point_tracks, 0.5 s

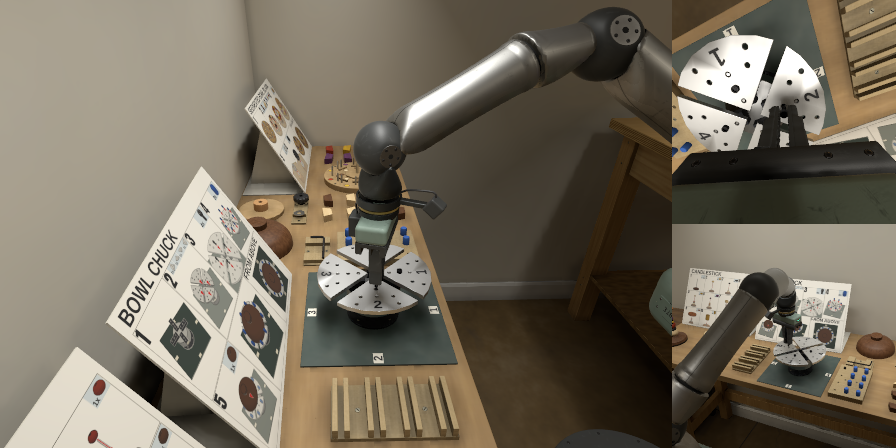R 69 85 714, 3 87 50, -30 48 -83, 9. Base. Camera 556, -2 -87 -50
0: (377.4, 210.9, 0.654)
1: (377.5, 268.4, 0.726)
2: (373.9, 278.3, 0.702)
base: (0.000, 0.000, 0.000)

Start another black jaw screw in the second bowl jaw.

0: (376.5, 215.0, 0.659)
1: (375.4, 273.1, 0.727)
2: (374.5, 280.3, 0.710)
